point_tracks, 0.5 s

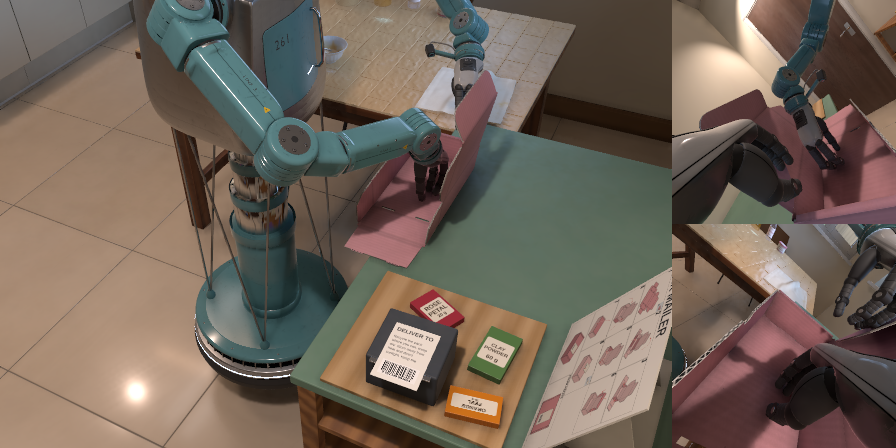R 196 -70 1521, -5 81 59, 61 -45 66, 22, tips 15 28 125, 21 66 125, 4 65 125. L 270 -220 1523, -1 96 29, 8 -29 95, 23, tips 16 -29 124, 22 -65 125, 4 -68 126. Base. Camera 1780, -2 -75 -66
0: (433.0, 141.6, 1.451)
1: (420.8, 194.4, 1.507)
2: (431.0, 186.3, 1.535)
3: (0.015, 0.028, 0.125)
4: (0.021, 0.066, 0.125)
5: (0.004, 0.065, 0.125)
10: (463.6, 64.6, 1.489)
11: (459.0, 119.9, 1.544)
12: (460.8, 122.9, 1.503)
13: (0.016, -0.029, 0.124)
14: (0.022, -0.065, 0.125)
15: (0.004, -0.068, 0.126)
base: (0.000, 0.000, 0.000)

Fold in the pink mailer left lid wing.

0: (432.1, 145.9, 1.459)
1: (418.3, 199.4, 1.511)
2: (430.4, 190.1, 1.544)
3: (0.015, 0.029, 0.125)
4: (0.022, 0.082, 0.127)
10: (451.5, 52.3, 1.544)
11: (447.8, 107.1, 1.591)
12: (448.9, 108.4, 1.550)
13: (0.015, -0.029, 0.124)
14: (0.021, -0.065, 0.126)
15: (0.004, -0.066, 0.125)
